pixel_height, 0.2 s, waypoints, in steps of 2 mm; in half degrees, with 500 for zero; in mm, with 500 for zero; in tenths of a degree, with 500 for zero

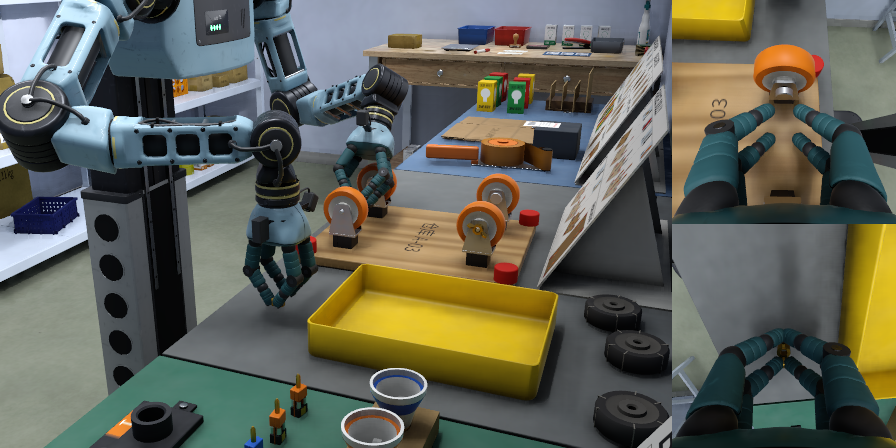R -80 434 925, 0 100 -1, 87 -1 -50, 0, tips 19 -5 129, 19 5 129, -19 7 131, -19 -7 131. L 39 385 1229, -23 77 -59, -93 -1 36, 18, tips 18 17 131, 19 -17 131, -19 -18 131, -19 18 131. Base. Camera 1316, 0 34 94, 100 1 0

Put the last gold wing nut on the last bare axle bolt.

R281289442503497499500t500507496i500489494m500483492r500517492 L358193466500500500501t500500500i500500500m500500500r500500500 B500500500
